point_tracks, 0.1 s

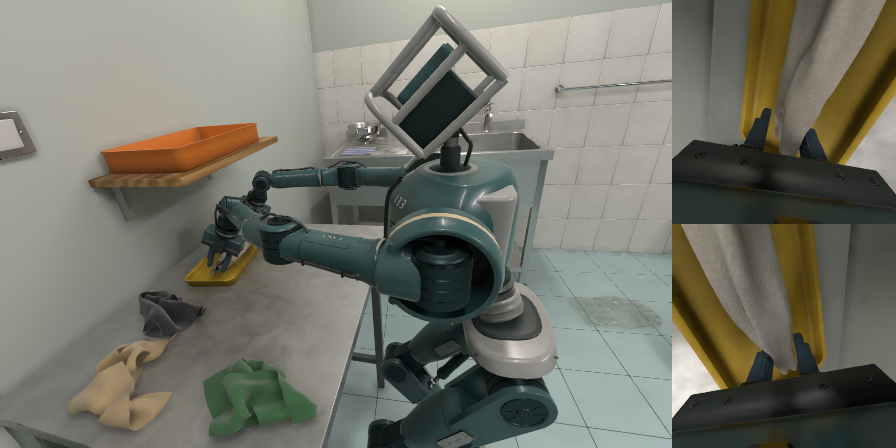R -333 22 1168, -38 81 44, -91 -40 -6, 28. L -362 126 956, -37 82 44, 92 38 7, 36. Base. Camera 1330, -10 -90 -42
0: (254.4, 201.8, 1.115)
1: (251.6, 231.4, 1.169)
2: (239.8, 226.3, 1.166)
10: (225.0, 232.6, 0.903)
11: (225.2, 267.6, 0.957)
12: (207.8, 260.7, 0.954)
base: (0.000, 0.000, 0.000)

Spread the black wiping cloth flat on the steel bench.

hold
